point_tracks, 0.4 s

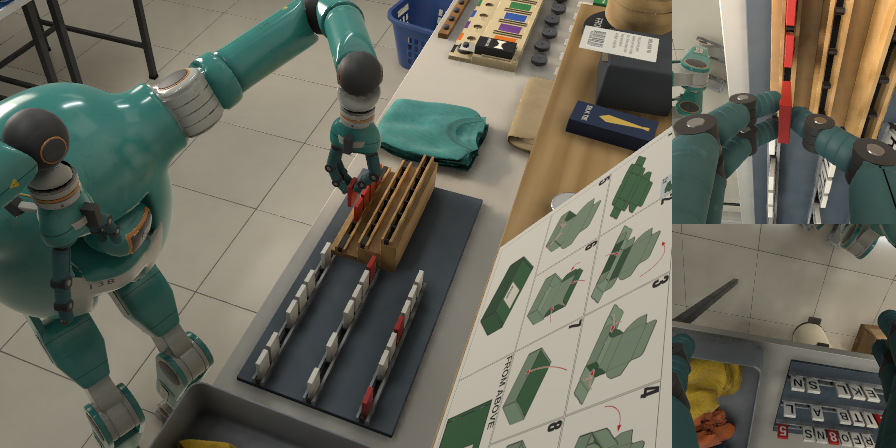R -349 67 949, 0 71 71, 14 -70 70, 126, tips 0 -75 146, 12 74 147, -12 74 147. L 30 -74 1241, -3 71 71, 92 29 -25, 3, tips 0 11 145, 12 -9 147, -12 -9 147. Camera 963, 0 -71 -70
0: (63.0, 209.2, 0.864)
1: (65.0, 311.9, 0.898)
2: (106.8, 233.8, 1.000)
3: (0.000, -0.075, 0.146)
4: (0.012, 0.074, 0.147)
5: (-0.012, 0.074, 0.147)
10: (354.9, 130.6, 1.156)
11: (357.1, 184.7, 1.238)
12: (345.7, 181.3, 1.244)
13: (0.000, 0.011, 0.145)
14: (0.012, -0.009, 0.147)
15: (-0.012, -0.009, 0.147)

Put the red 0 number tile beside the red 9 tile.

0: (63.1, 209.1, 0.864)
1: (65.0, 311.8, 0.898)
2: (106.9, 233.8, 1.000)
10: (354.5, 145.3, 1.176)
11: (356.1, 197.4, 1.258)
12: (346.2, 194.4, 1.263)
13: (0.000, -0.005, 0.138)
14: (0.012, 0.003, 0.141)
15: (-0.012, 0.004, 0.141)
